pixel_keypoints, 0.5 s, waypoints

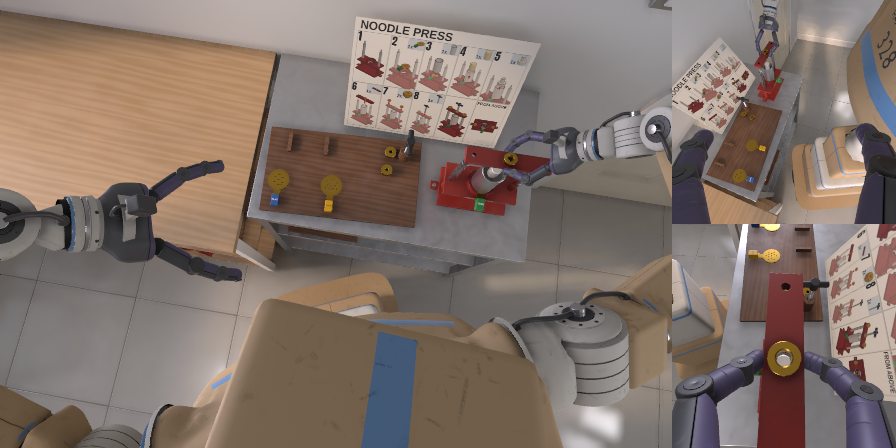R 373 -136 927, -61 5 79, 16 -97 19, 29, tips 0 -23 145, 0 22 146. L -149 -6 569, 75 -3 66, 20 96 -18, 126, tips 0 75 146, 0 -74 147. Base. Camera 1921, 0 -19 -98

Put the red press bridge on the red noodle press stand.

R725391511669417512670395509t500526489i500462480 L289496500 B500500499
